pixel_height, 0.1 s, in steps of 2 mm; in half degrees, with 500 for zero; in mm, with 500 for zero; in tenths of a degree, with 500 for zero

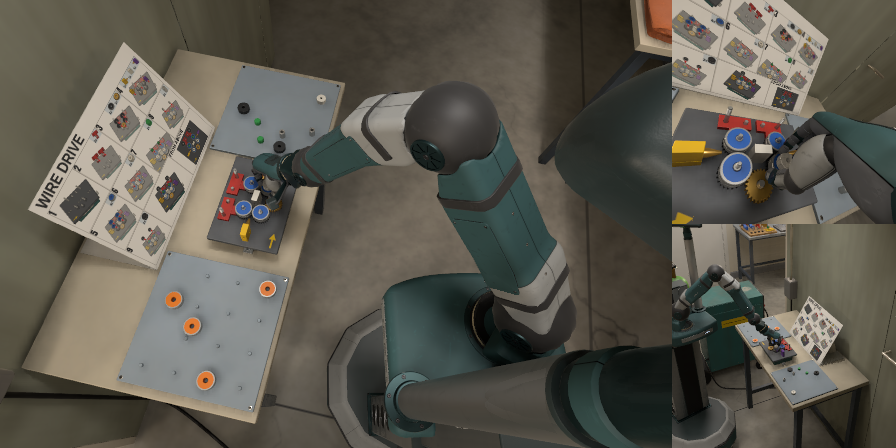R -118 869 459, -11 99 -8, -65 -1 76, 14, tips 17 28 124, 16 71 126, 6 43 74. Base. Camera 1827, 4 92 39, 100 -5 0

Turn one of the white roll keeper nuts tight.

R272184478499504499501t499498500i499496499m500500500 B500500500
